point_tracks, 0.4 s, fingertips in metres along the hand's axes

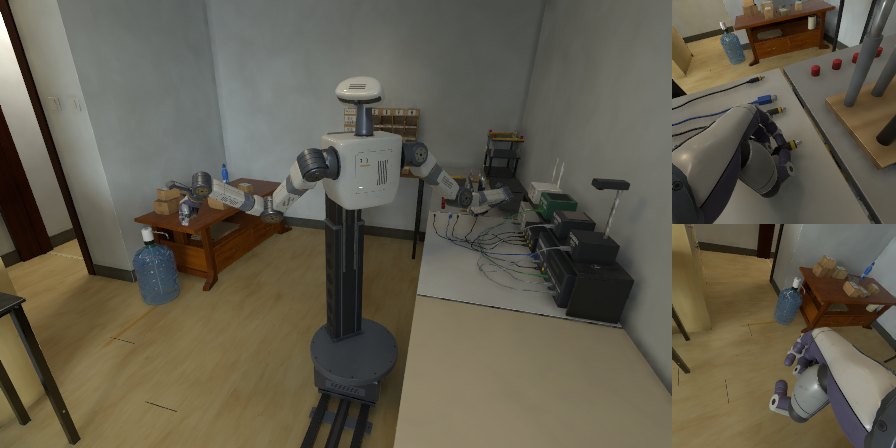R -618 1 1357, -27 94 20, -54 -32 78, 11, tips 17 28 106, 17 66 108, 7 43 74, -10 40 66, -21 39 59. L 789 -45 1899, 15 64 75, 95 11 -29, 0, tips 18 -37 106, 18 -57 108, 7 -44 65, -10 -40 58, -21 -41 52. Base. Camera 719, -1 -92 -39
0: (187.2, 194.6, 1.333)
1: (182.4, 224.4, 1.345)
2: (180.9, 221.9, 1.369)
3 thumb: (0.017, 0.028, 0.106)
4 index: (0.017, 0.066, 0.108)
5 middle: (0.007, 0.043, 0.074)
6 ring: (-0.010, 0.040, 0.066)
7 little: (-0.021, 0.039, 0.059)
10: (478.6, 200.3, 1.809)
11: (476.8, 215.2, 1.896)
12: (473.0, 214.8, 1.902)
13 thumb: (0.018, -0.037, 0.106)
14 index: (0.018, -0.057, 0.108)
15 middle: (0.007, -0.044, 0.065)
16 ring: (-0.010, -0.040, 0.058)
17 little: (-0.021, -0.041, 0.052)
base: (0.000, 0.000, 0.000)

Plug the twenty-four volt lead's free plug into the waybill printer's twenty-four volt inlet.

0: (187.3, 194.6, 1.333)
1: (182.4, 224.4, 1.344)
2: (181.0, 221.9, 1.369)
4 index: (0.018, 0.066, 0.108)
6 ring: (-0.010, 0.041, 0.066)
10: (478.7, 199.6, 1.807)
11: (476.9, 214.5, 1.895)
12: (473.1, 214.2, 1.900)
13 thumb: (0.019, -0.050, 0.098)
14 index: (0.021, -0.040, 0.098)
15 middle: (0.007, -0.045, 0.062)
16 ring: (-0.011, -0.043, 0.056)
17 little: (-0.021, -0.041, 0.051)
